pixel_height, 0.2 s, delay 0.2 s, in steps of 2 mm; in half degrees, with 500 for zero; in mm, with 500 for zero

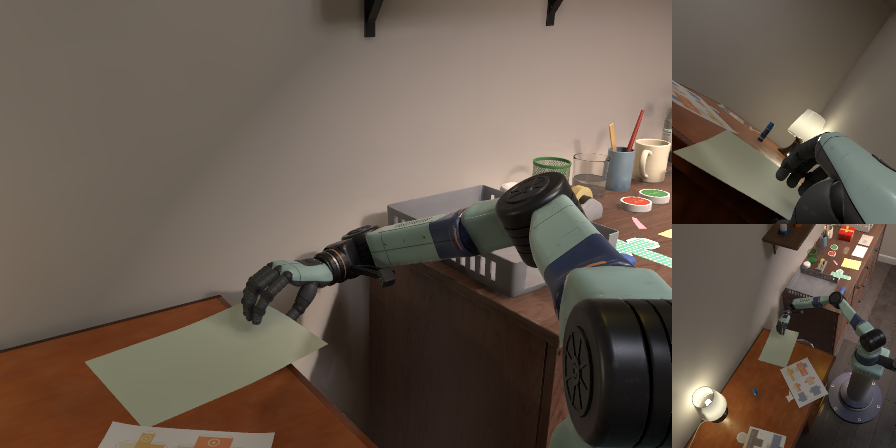R -117 511 954, -56 68 -47, -52 -73 -44, 37, tips 15 21 124, 21 73 125, 4 73 125, -13 70 122, -28 72 109. Camera 1278, 0 34 94, 100 1 0

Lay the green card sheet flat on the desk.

R269316388500500500481t500507500i500494500m500493500r500492500l500491500
